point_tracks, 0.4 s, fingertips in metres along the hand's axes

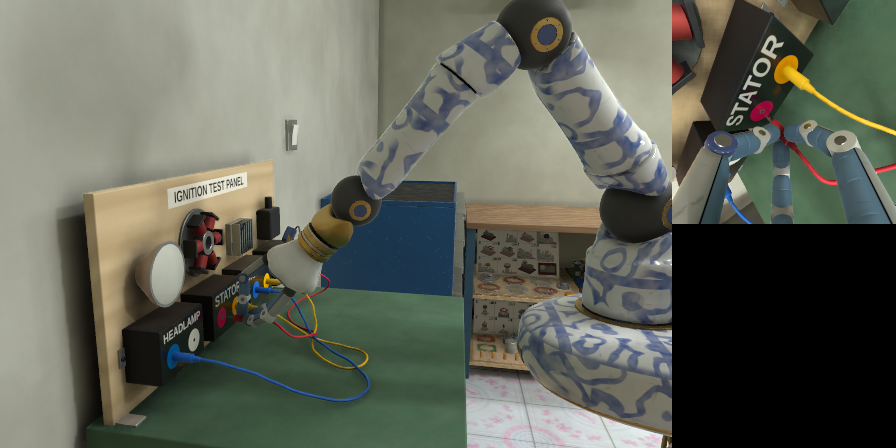R -135 144 829, -66 71 26, 73 68 -2, 8, tips 0 -13 146, 11 3 144, -10 2 144. Base. Camera 378, 0 -98 -18
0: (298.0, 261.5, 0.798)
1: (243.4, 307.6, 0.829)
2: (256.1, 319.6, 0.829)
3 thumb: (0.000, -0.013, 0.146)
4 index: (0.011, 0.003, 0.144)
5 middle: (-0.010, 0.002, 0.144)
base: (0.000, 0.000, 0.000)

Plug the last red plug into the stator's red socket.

0: (288.3, 260.4, 0.801)
1: (236.1, 308.7, 0.831)
2: (245.3, 317.2, 0.830)
4 index: (-0.001, 0.001, 0.137)
5 middle: (0.001, 0.001, 0.137)
